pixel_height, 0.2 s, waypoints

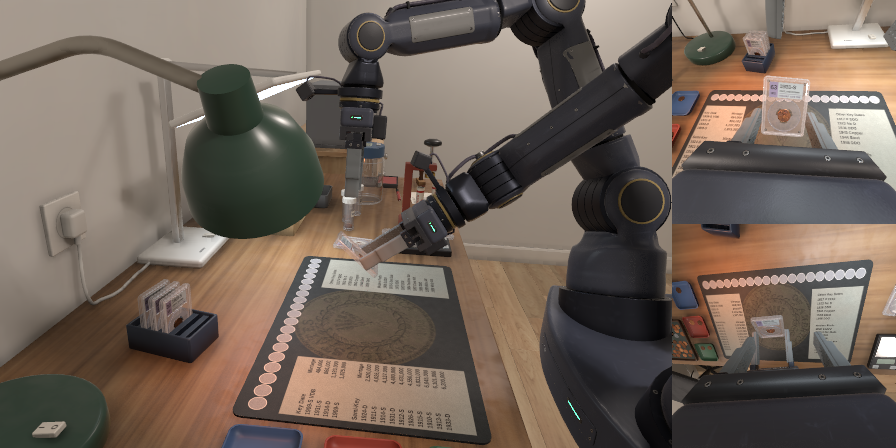R 33 199 746, -4 99 -14, 10 15 98, 84. L 61 298 695, -82 57 -1, 10 15 98, 63. Camera 415, 1 33 94, 100 -3 0

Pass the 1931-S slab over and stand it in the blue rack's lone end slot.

R338201198498500501501 L367246130500500508494
